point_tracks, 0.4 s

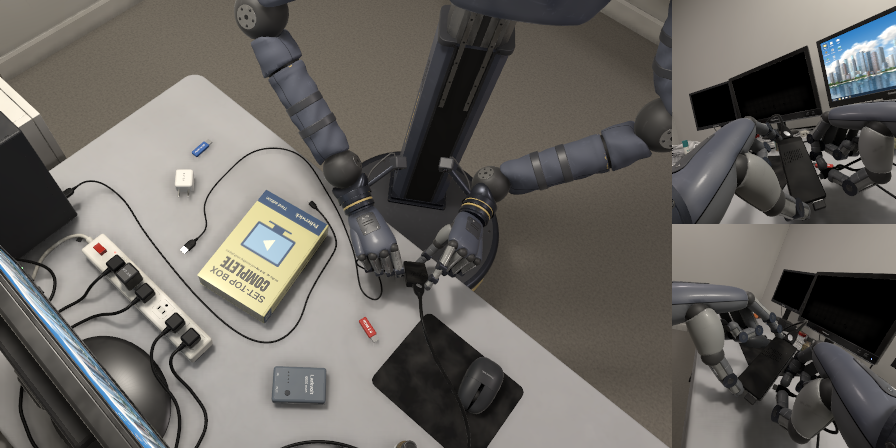R 114 92 1078, 34 78 53, 21 49 -85, 0, tips 18 34 107, 19 54 108, 7 44 66, -10 42 59, -22 41 53. L 167 90 1056, -64 73 25, -1 -33 94, 61, tips 15 5 124, 15 -97 125, 7 -45 63, -10 -43 56, -22 -42 51. Base. Camera 1028, 7 -47 -88
0: (375.8, 222.6, 1.015)
1: (393.4, 268.6, 1.087)
2: (396.5, 274.6, 1.070)
3: (0.018, 0.034, 0.107)
4: (0.019, 0.054, 0.108)
5: (0.007, 0.044, 0.066)
6: (-0.010, 0.042, 0.059)
7: (-0.022, 0.041, 0.053)
10: (469.9, 224.4, 1.026)
11: (421.4, 262.5, 1.094)
12: (428.2, 280.3, 1.017)
13: (0.015, 0.005, 0.124)
14: (0.015, -0.097, 0.125)
15: (0.007, -0.045, 0.063)
16: (-0.010, -0.043, 0.056)
17: (-0.022, -0.042, 0.051)
base: (0.000, 0.000, 0.000)

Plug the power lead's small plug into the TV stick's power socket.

0: (375.1, 222.4, 1.015)
1: (393.5, 267.9, 1.087)
2: (396.7, 273.9, 1.070)
3: (0.019, 0.038, 0.105)
4: (0.020, 0.051, 0.107)
5: (0.007, 0.044, 0.067)
6: (-0.010, 0.041, 0.059)
7: (-0.022, 0.041, 0.054)
10: (470.2, 224.1, 1.026)
11: (422.3, 263.9, 1.086)
12: (427.9, 278.3, 1.024)
13: (0.016, -0.028, 0.124)
14: (0.017, -0.065, 0.125)
